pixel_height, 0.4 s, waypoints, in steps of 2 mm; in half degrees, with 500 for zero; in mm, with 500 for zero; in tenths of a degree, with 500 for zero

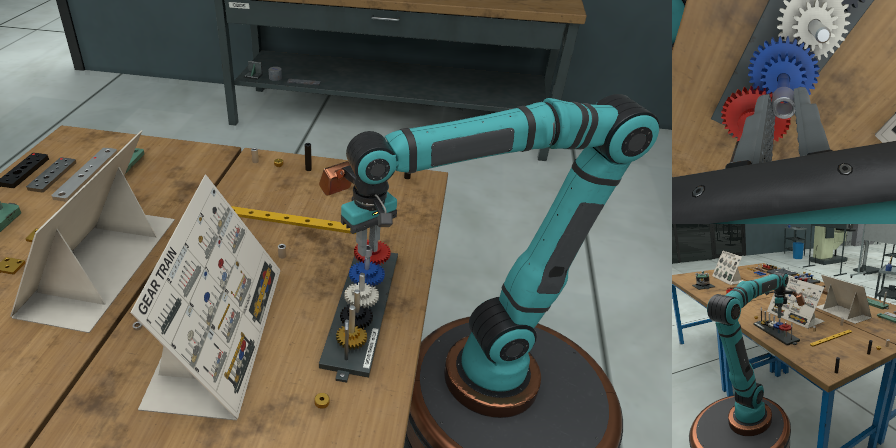R 69 826 1019, 0 100 0, -85 0 -53, 19. Base. Camera 1818, 0 60 80, 100 0 0

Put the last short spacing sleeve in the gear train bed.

R367253487500500500490 B500500500
